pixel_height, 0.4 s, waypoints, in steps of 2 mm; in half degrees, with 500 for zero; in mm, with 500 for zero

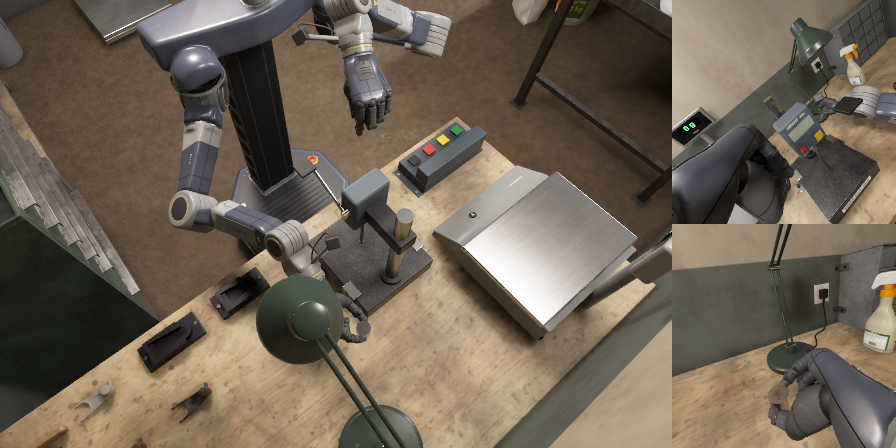R 35 944 245, 72 67 -19, -9 -18 -98, 13, tips 16 27 124, 17 66 125, 6 45 63, -11 43 56, -22 41 51. L 35 744 597, 1 96 -27, -32 26 91, 0, tips 21 -44 81, 18 -48 125, 6 -44 75, -10 -40 66, -22 -39 60. Camera 1938, -2 89 46, 100 2 0

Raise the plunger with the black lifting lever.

R326295497501501500487t503527490i503475490m500500500r500500500l501499501 L324138620481530492500t500500501i500500500m500500500r500500500l500500500
